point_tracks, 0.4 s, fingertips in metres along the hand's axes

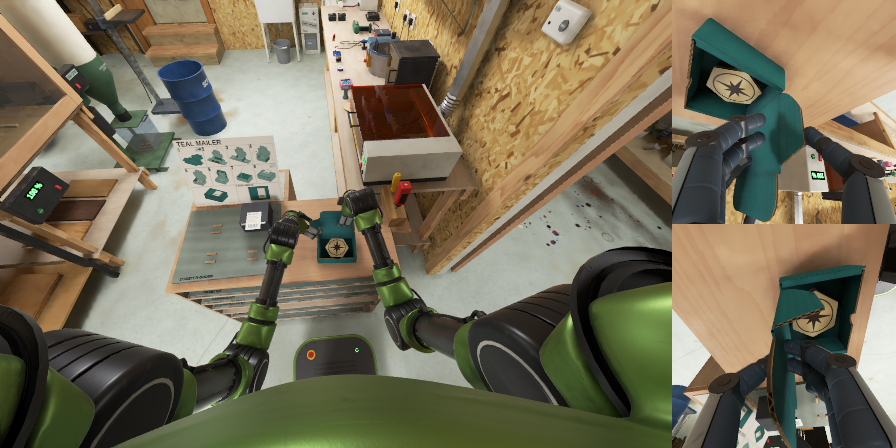R 23 -15 875, -25 49 84, -5 86 -51, 0, tips 0 -7 144, 12 7 145, -12 8 146. L -89 6 880, 46 10 88, -59 -71 38, 40, tips 0 29 145, 12 -28 147, -12 -28 147. Base. Camera 1761, 0 -53 -85
0: (350.2, 201.7, 0.775)
1: (340.9, 216.9, 0.880)
2: (340.7, 221.2, 0.870)
3 thumb: (0.000, -0.007, 0.144)
4 index: (0.012, 0.007, 0.145)
5 middle: (-0.012, 0.008, 0.146)
10: (293.4, 221.2, 0.774)
11: (308.3, 219.1, 0.892)
12: (316.6, 229.9, 0.869)
13 thumb: (0.000, 0.029, 0.145)
14 index: (0.012, -0.028, 0.147)
15 middle: (-0.012, -0.028, 0.147)
base: (0.000, 0.000, 0.000)

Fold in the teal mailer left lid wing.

0: (350.0, 203.7, 0.783)
1: (341.0, 218.8, 0.888)
2: (340.8, 223.1, 0.878)
3 thumb: (0.000, 0.016, 0.130)
4 index: (0.012, -0.010, 0.137)
5 middle: (-0.012, -0.011, 0.137)
10: (294.2, 226.4, 0.765)
11: (308.8, 222.9, 0.882)
12: (317.4, 234.0, 0.861)
13 thumb: (0.000, 0.028, 0.145)
14 index: (0.012, -0.027, 0.147)
15 middle: (-0.012, -0.027, 0.147)
